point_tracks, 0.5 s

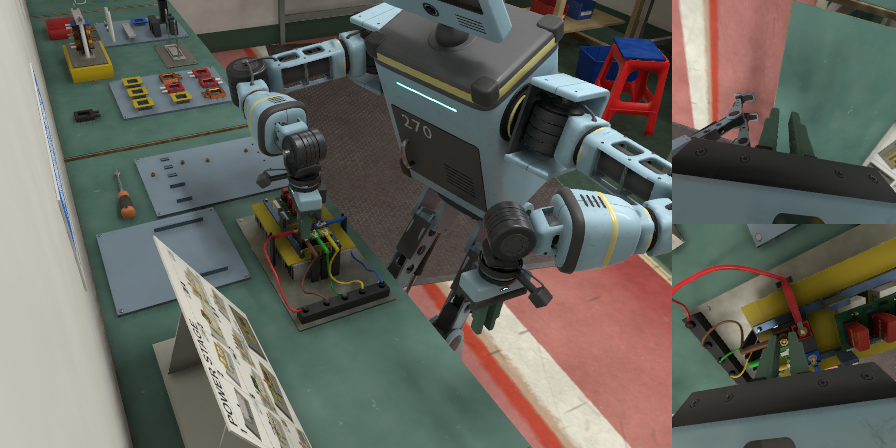R -70 14 1314, -4 79 61, -28 -59 76, 14. L 258 176 1045, -4 79 61, -91 22 -35, 15. Base. Camera 911, 3 -79 -61
0: (303.3, 184.1, 1.241)
1: (305.0, 234.0, 1.301)
2: (301.3, 224.8, 1.327)
10: (496.2, 272.2, 0.972)
11: (473.9, 325.8, 1.039)
12: (490.2, 320.2, 1.051)
base: (0.000, 0.000, 0.000)

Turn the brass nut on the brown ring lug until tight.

0: (303.8, 183.8, 1.241)
1: (310.9, 229.9, 1.313)
2: (295.7, 228.3, 1.315)
10: (496.1, 272.3, 0.972)
11: (473.8, 325.8, 1.039)
12: (490.2, 320.3, 1.051)
